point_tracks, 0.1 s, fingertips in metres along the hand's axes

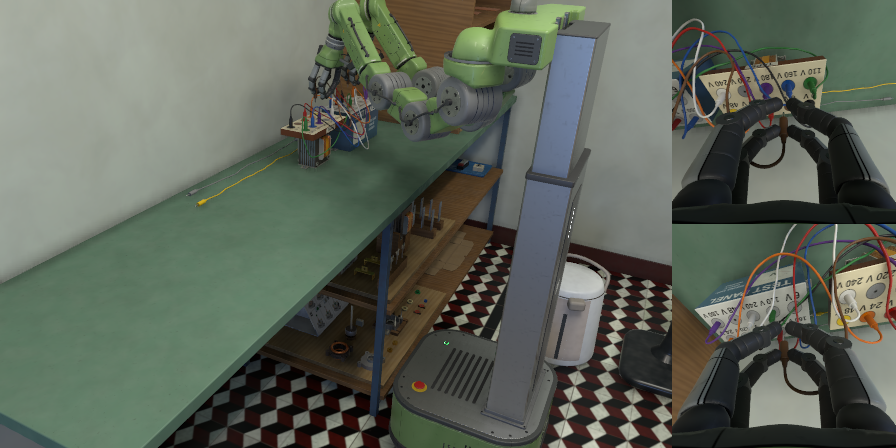R 57 -496 2123, -24 74 63, -65 36 -67, 3, tips 18 -10 147, 18 9 147, -18 11 147, -18 -10 147. L -47 -412 1942, -28 81 52, -57 29 -77, 3, tips 18 9 147, 18 -9 146, -18 -11 147, -18 11 147. Base. Camera 742, 3 -90 -44
0: (361.1, 45.7, 2.047)
1: (353.9, 77.2, 2.131)
2: (349.6, 78.6, 2.115)
3 thumb: (0.018, -0.010, 0.147)
4 index: (0.018, 0.009, 0.147)
5 middle: (-0.018, 0.011, 0.147)
6 ring: (-0.018, -0.010, 0.147)
10: (330.5, 54.7, 1.880)
11: (317.7, 91.6, 1.934)
12: (322.0, 90.6, 1.951)
13 thumb: (0.018, 0.009, 0.147)
14 index: (0.018, -0.009, 0.146)
15 middle: (-0.018, -0.011, 0.147)
16 ring: (-0.018, 0.011, 0.147)
base: (0.000, 0.000, 0.000)

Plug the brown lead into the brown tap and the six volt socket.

0: (358.3, 50.8, 2.048)
1: (351.2, 82.8, 2.128)
2: (346.8, 83.9, 2.113)
4 index: (0.018, 0.009, 0.146)
5 middle: (-0.018, -0.022, 0.127)
6 ring: (-0.018, 0.022, 0.127)
10: (316.3, 60.0, 1.889)
11: (304.2, 96.2, 1.947)
12: (308.5, 94.9, 1.964)
13 thumb: (0.018, 0.009, 0.146)
15 middle: (-0.018, 0.018, 0.131)
16 ring: (-0.018, -0.017, 0.132)
